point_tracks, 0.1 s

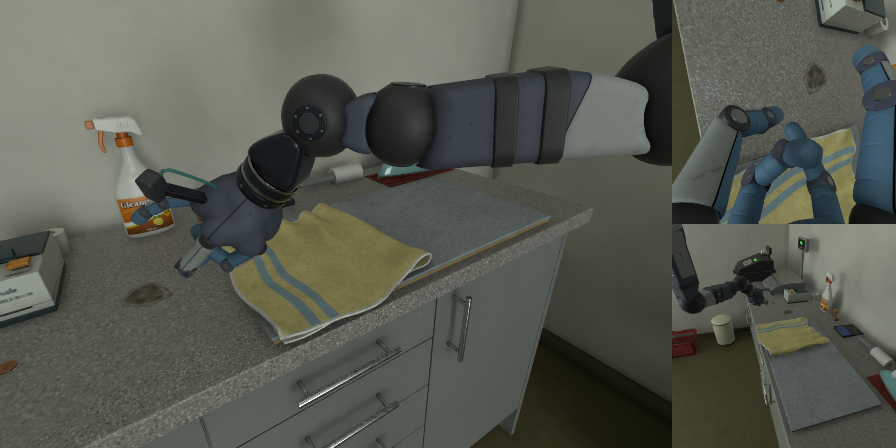R -176 50 434, -65 58 49, 26 -44 86, 7, tips 0 -12 147, 86 0 147, 0 12 147, 21 0 94. Base. Camera 1267, -5 -90 -43
0: (244.8, 204.6, 0.375)
1: (187.9, 268.4, 0.422)
2: (201.2, 256.8, 0.445)
3: (0.000, -0.012, 0.147)
4: (0.086, 0.000, 0.147)
5: (0.000, 0.012, 0.147)
6: (0.021, 0.000, 0.094)
base: (0.000, 0.000, 0.000)

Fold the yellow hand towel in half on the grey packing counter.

0: (244.9, 204.7, 0.375)
1: (187.9, 268.6, 0.422)
2: (201.5, 256.6, 0.446)
6: (0.021, 0.000, 0.095)
base: (0.006, 0.007, 0.000)
